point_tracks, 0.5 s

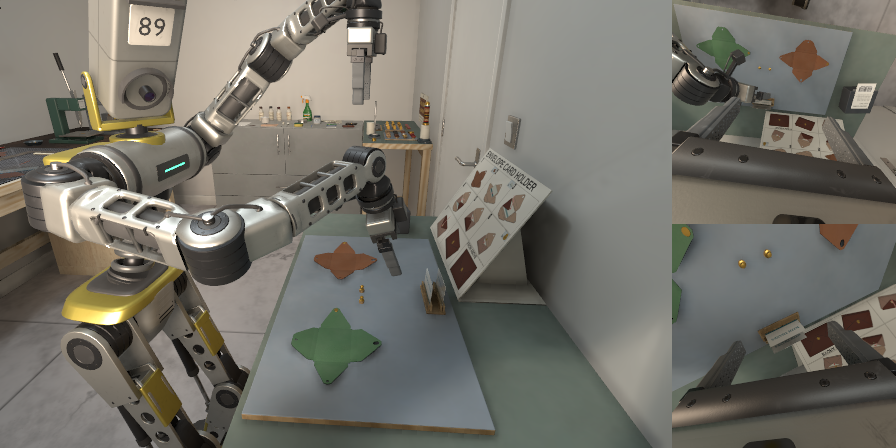R 120 49 801, 34 73 59, 10 -66 75, 110. L 52 -259 794, 0 93 38, 17 -37 91, 110. Base. Camera 494, 0 -93 -38
0: (377.4, 202.5, 0.730)
1: (394.2, 270.9, 0.753)
2: (393.3, 226.1, 0.850)
10: (362.4, 28.7, 0.748)
11: (364.2, 92.5, 0.853)
12: (356.8, 97.3, 0.734)
base: (0.000, 0.000, 0.000)

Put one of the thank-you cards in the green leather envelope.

0: (376.0, 195.8, 0.775)
1: (401.7, 260.7, 0.760)
2: (397.1, 230.6, 0.877)
10: (362.3, 28.7, 0.748)
11: (364.2, 92.5, 0.853)
12: (356.8, 97.2, 0.734)
